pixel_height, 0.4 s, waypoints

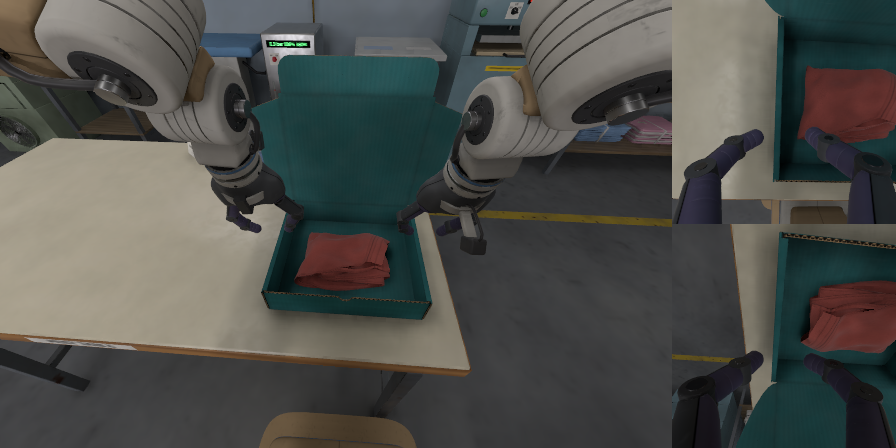R 154 313 295, -1 94 33, -100 -1 2, 39, tips 0 -28 146, 0 27 147. L -111 313 303, 4 96 28, 100 -5 0, 40, tips 0 29 146, 0 -28 147. Base. Camera 455, 0 71 70, 100 0 0

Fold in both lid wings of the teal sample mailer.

R436221154506492504507t500498500i500504500 L262215154492485488505t500502500i500497500 B500500500
